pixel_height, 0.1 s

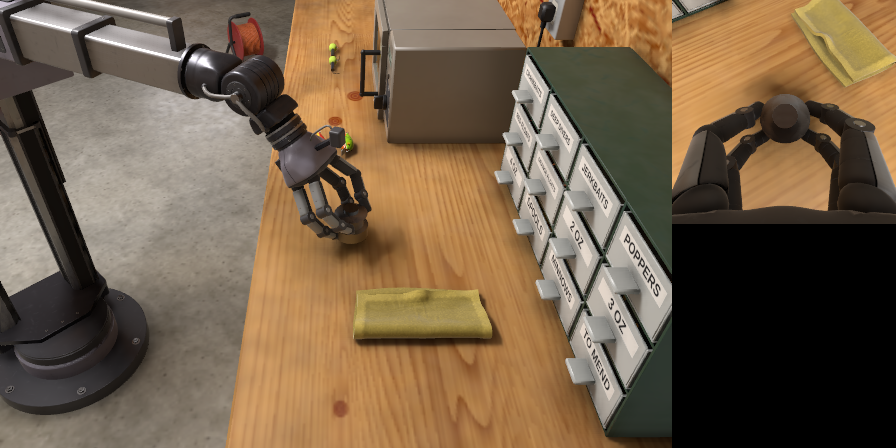R 19 565 689, 56 77 -29, -46 0 -89, 41, tips 19 -28 146, 18 30 146, -18 27 146, -18 -25 146. Camera 608, 0 64 77, 100 0 0

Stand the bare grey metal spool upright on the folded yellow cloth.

R347207065500500500486t500514496i500479494m500480494r500519494
